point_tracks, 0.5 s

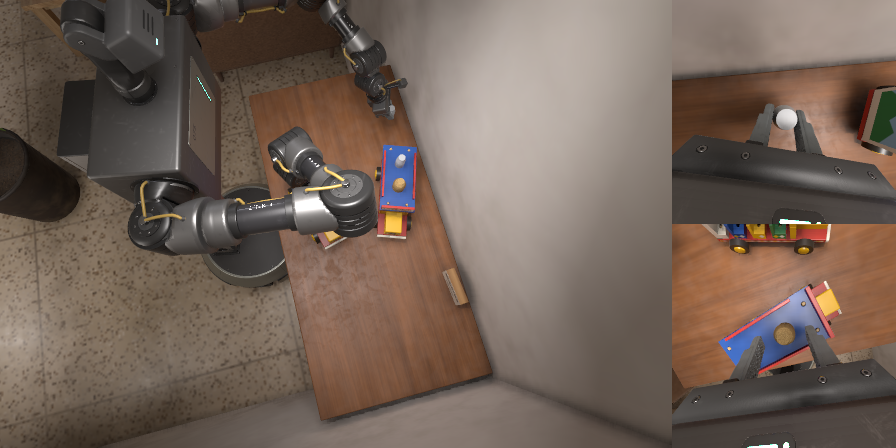R -56 -104 1128, 24 16 96, 18 96 -21, 58. L 193 -399 1342, 43 20 88, -6 98 -19, 29. Camera 1310, 0 -24 -97
0: (303.3, 177.3, 1.013)
1: (314.0, 176.2, 1.136)
2: (318.6, 200.8, 1.120)
10: (378.2, 94.1, 1.236)
11: (389.1, 117.2, 1.337)
12: (389.5, 104.6, 1.347)

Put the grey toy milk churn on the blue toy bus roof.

0: (334.1, 198.9, 0.985)
1: (344.9, 194.5, 1.105)
2: (343.9, 220.7, 1.094)
10: (357.8, 92.5, 1.112)
11: (367.1, 117.2, 1.219)
12: (370.1, 112.0, 1.220)
